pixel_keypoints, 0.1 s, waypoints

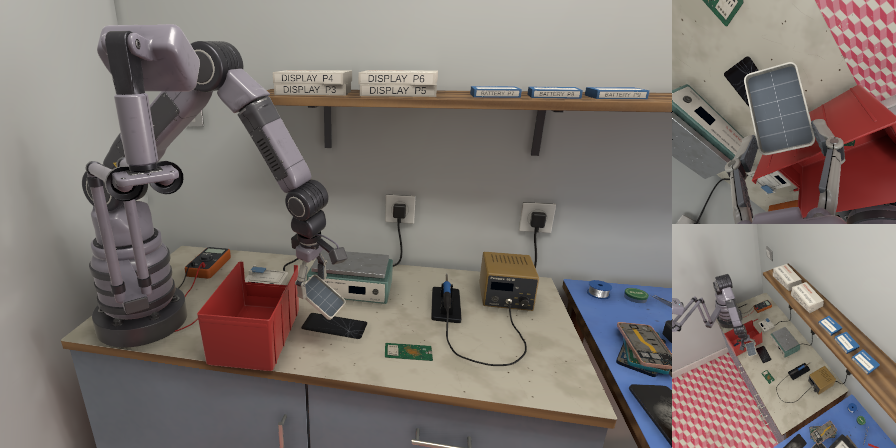R -49 121 928, 2 83 56, -54 48 -69, 59. Camera 1373, -1 -93 -37

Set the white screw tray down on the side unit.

R472543531495606502478635505
